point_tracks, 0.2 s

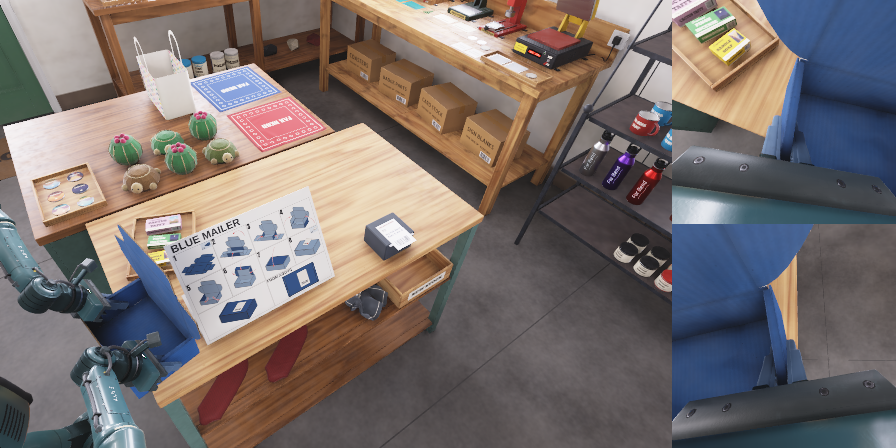R -382 328 978, 38 26 89, 72 51 -46, 9. L -560 206 1084, 38 25 89, 72 52 -46, 9. Base. Camera 1054, 4 -69 -72
0: (130.6, 364.6, 0.871)
1: (168.9, 358.4, 0.984)
2: (175.6, 366.6, 0.971)
10: (77.0, 297.9, 0.977)
11: (122.8, 305.3, 1.077)
12: (117.4, 298.6, 1.091)
base: (0.000, 0.000, 0.000)

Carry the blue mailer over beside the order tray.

0: (140.3, 371.7, 0.895)
1: (177.7, 366.2, 1.006)
2: (182.3, 372.0, 0.997)
10: (87.8, 305.8, 1.002)
11: (130.9, 311.5, 1.104)
12: (127.2, 306.9, 1.113)
